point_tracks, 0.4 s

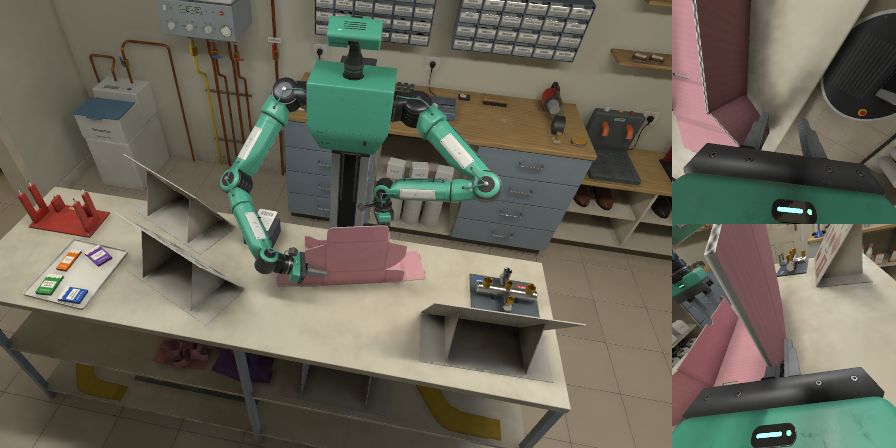R -46 173 1586, 92 22 32, 8 70 -71, 3. L 181 44 1806, -1 85 53, -9 -53 84, 44. Base. Camera 1308, 4 -72 -70
0: (290.0, 264.8, 1.548)
1: (321.8, 268.8, 1.594)
2: (322.2, 273.8, 1.578)
10: (381.5, 208.3, 1.742)
11: (378.1, 229.5, 1.833)
12: (381.0, 238.2, 1.779)
base: (0.000, 0.000, 0.000)

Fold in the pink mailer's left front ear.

0: (290.6, 265.7, 1.552)
1: (322.3, 269.9, 1.598)
2: (322.6, 274.3, 1.584)
10: (390.8, 216.9, 1.712)
11: (384.5, 237.3, 1.807)
12: (388.4, 248.1, 1.743)
